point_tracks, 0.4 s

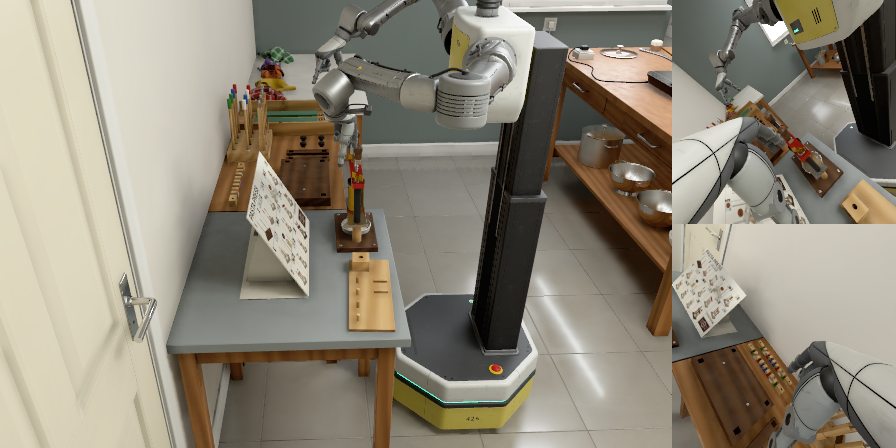R -26 -537 2148, 1 86 51, -90 23 -37, 73, tips 9 -10 133, 16 112 134, 7 47 80, -11 43 71. L 31 -191 1563, 2 86 52, -19 51 -84, 104, tips 9 10 133, 26 -112 135, 7 -112 135, -11 -43 71. Base. Camera 1007, 0 -86 -51
0: (327.7, 44.4, 2.086)
1: (339.4, 75.8, 2.165)
2: (316.6, 79.2, 2.130)
3: (0.009, -0.010, 0.133)
4: (0.016, 0.112, 0.134)
5: (0.007, 0.047, 0.080)
6: (-0.011, 0.043, 0.071)
10: (346.2, 109.0, 1.501)
11: (342.3, 161.4, 1.511)
12: (350.4, 142.6, 1.615)
13: (0.009, 0.010, 0.133)
14: (0.026, -0.112, 0.135)
15: (0.007, -0.112, 0.135)
16: (-0.011, -0.043, 0.071)
base: (0.000, 0.000, 0.000)

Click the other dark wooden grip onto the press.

3: (0.008, -0.010, 0.133)
4: (0.016, 0.111, 0.135)
10: (340.8, 117.5, 1.450)
11: (344.1, 171.8, 1.459)
12: (338.2, 151.8, 1.564)
14: (0.026, -0.112, 0.134)
15: (0.007, -0.113, 0.135)
